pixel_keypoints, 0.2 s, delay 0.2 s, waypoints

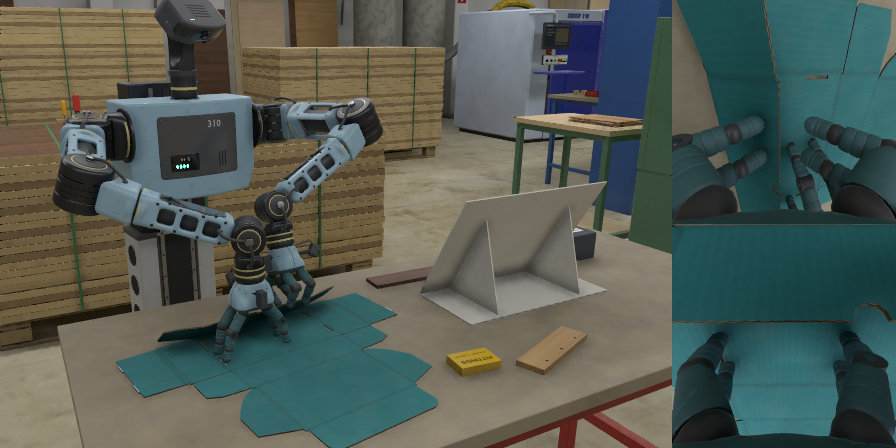R -164 234 1242, 1 96 27, 80 -17 57, 112, tips 19 -66 130, 19 66 131, -19 66 131, -19 -66 131. L -91 180 1336, 19 98 3, 56 -8 -82, 35, tips 19 25 110, 19 -25 110, -19 -25 109, -19 25 110. Base. Camera 1388, 0 -96 -28

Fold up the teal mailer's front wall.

R414602503389700506442673502t500506503i500492502m500494502r500508503 L435526525452605521442607516t500500500i500501500m500500500r500500499 B500500500
